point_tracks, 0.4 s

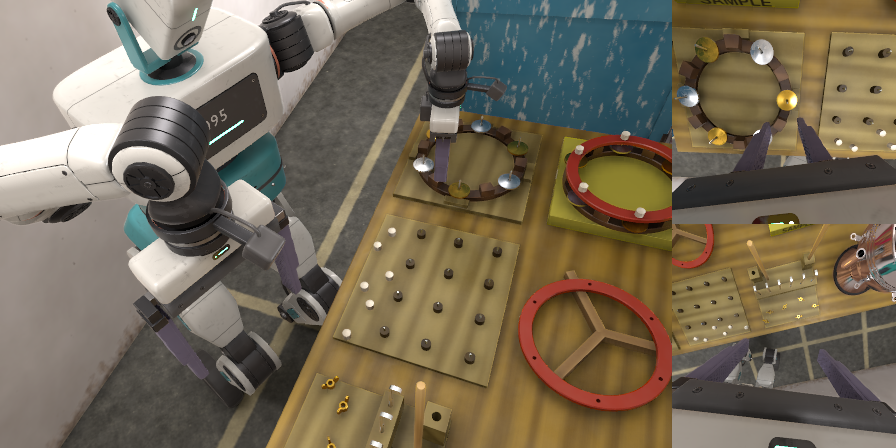R -102 110 580, 11 64 76, -69 60 -41, 128. L 213 -119 1039, 10 63 77, -20 77 -61, 49. Base. Camera 820, -11 -64 -76
0: (214.1, 257.8, 0.488)
1: (292.2, 278.1, 0.610)
2: (192.0, 367.3, 0.550)
10: (444.2, 117.2, 0.947)
11: (439.5, 176.4, 1.018)
12: (442.0, 152.6, 1.060)
base: (0.000, 0.000, 0.000)

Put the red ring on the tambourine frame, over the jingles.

0: (213.9, 258.6, 0.488)
1: (292.1, 278.5, 0.610)
2: (191.8, 367.7, 0.550)
10: (474.2, 151.8, 0.890)
11: (472.4, 210.4, 0.962)
12: (463.8, 187.0, 1.002)
